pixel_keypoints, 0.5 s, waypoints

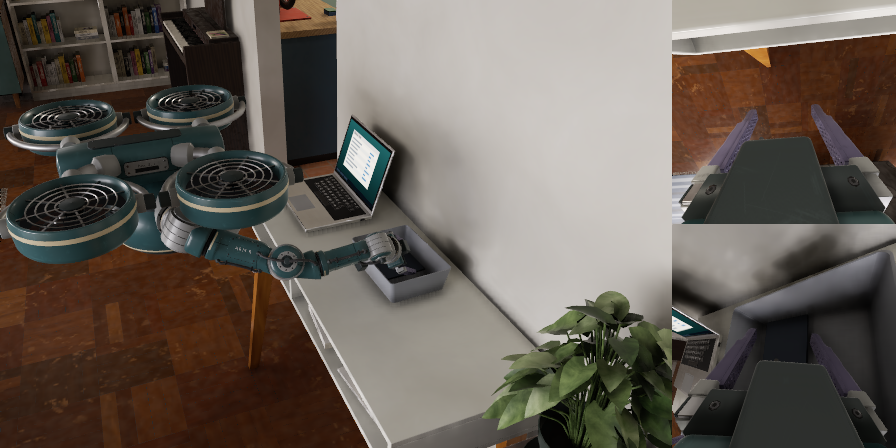R 190 88 1650, 40 15 90, 32 90 -29, 80. L -340 34 1988, 1 85 52, 37 48 -79, 80. Camera 1763, -1 -85 -52

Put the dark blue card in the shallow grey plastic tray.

R548503443556488447570540446 L393466500
